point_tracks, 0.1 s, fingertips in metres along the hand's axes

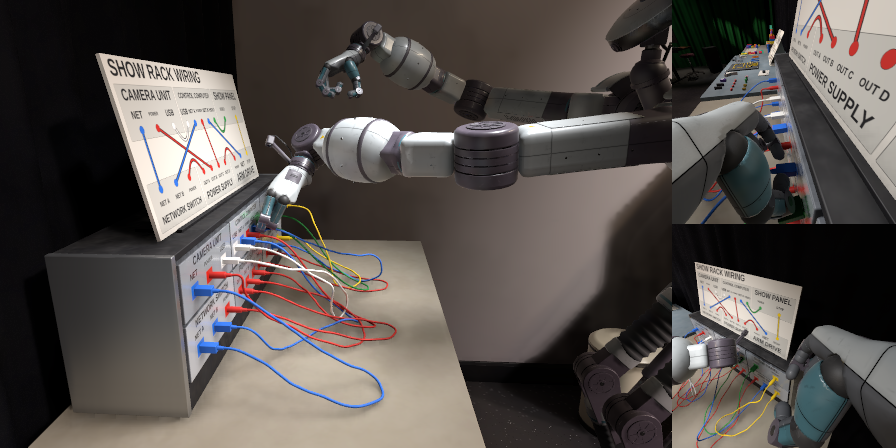R 16 -370 1363, 12 97 -21, -97 6 -25, 21, tips 24 29 133, 25 87 135, 8 54 93. L -173 15 1065, -46 87 17, -6 -22 97, 11, tips 21 -36 133, 26 -80 136, 9 -55 82. Base. Camera 1275, -1 -96 -26
0: (335.5, 61.4, 1.389)
1: (347.0, 97.7, 1.368)
2: (333.6, 97.7, 1.358)
3 thumb: (0.024, 0.029, 0.133)
4 index: (0.025, 0.087, 0.135)
5 middle: (0.008, 0.054, 0.093)
10: (283.1, 183.4, 1.045)
11: (260.8, 227.9, 1.080)
12: (259.4, 231.0, 1.050)
13 thumb: (0.021, -0.036, 0.133)
14 index: (0.026, -0.080, 0.136)
15 middle: (0.009, -0.055, 0.082)
base: (0.000, 0.000, 0.000)

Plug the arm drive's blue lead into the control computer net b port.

0: (335.1, 61.7, 1.389)
1: (346.7, 98.0, 1.368)
2: (333.3, 97.9, 1.358)
3 thumb: (0.024, 0.029, 0.134)
4 index: (0.025, 0.086, 0.135)
10: (282.8, 184.6, 1.047)
11: (260.7, 228.8, 1.085)
12: (259.0, 232.5, 1.048)
13 thumb: (0.026, -0.029, 0.133)
14 index: (0.026, -0.080, 0.135)
15 middle: (0.009, -0.055, 0.089)
